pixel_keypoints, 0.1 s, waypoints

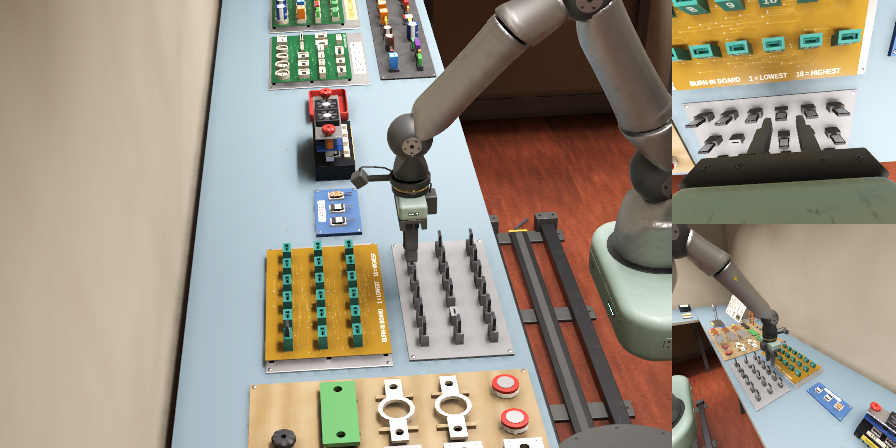R 131 43 1979, 4 85 53, -5 -53 85, 34. Base. Camera 1984, -4 -85 -53

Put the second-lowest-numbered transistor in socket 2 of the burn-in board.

R590437511591536510587512510 B500500500
